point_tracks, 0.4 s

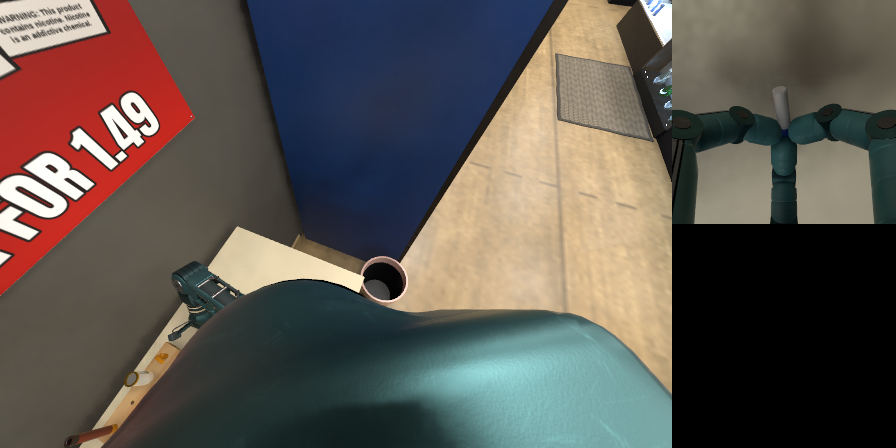R -383 296 783, -16 43 89, -24 -89 38, 4, tips 0 -11 137, 11 6 137, -6 3 136. Base. Camera 856, 0 -50 -87
0: (204.9, 310.4, 0.676)
1: (217.0, 318.1, 0.778)
2: (216.5, 310.5, 0.787)
3: (0.000, -0.011, 0.137)
4: (0.011, 0.006, 0.137)
5: (-0.006, 0.003, 0.136)
base: (0.000, 0.000, 0.000)

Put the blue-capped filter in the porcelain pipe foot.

0: (224.1, 303.1, 0.684)
1: (228.7, 305.5, 0.791)
2: (227.3, 299.5, 0.795)
3: (0.000, -0.008, 0.134)
4: (0.005, 0.002, 0.133)
5: (-0.005, 0.003, 0.135)
